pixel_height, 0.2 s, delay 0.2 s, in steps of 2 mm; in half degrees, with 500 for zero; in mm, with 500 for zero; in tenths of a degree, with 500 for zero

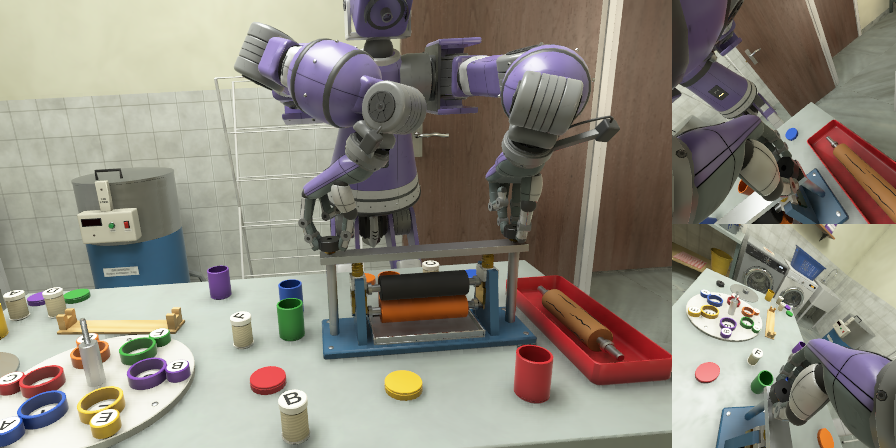R -20 216 657, 1 100 -1, -89 1 45, 25, tips 13 27 124, 24 68 125, 6 66 125, -11 43 55. L 272 215 673, -1 100 0, -3 0 -100, 26, tips 17 -25 125, 24 -66 125, 6 -66 125, -11 -43 56. Base. Camera 1190, -1 28 96, 100 5 0

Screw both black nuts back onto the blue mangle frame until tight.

R329240487501487500506t500497500i500503500m500503500r500500500 L514228487499487498506t500502500i500496500m500496500r500500500 B500500500
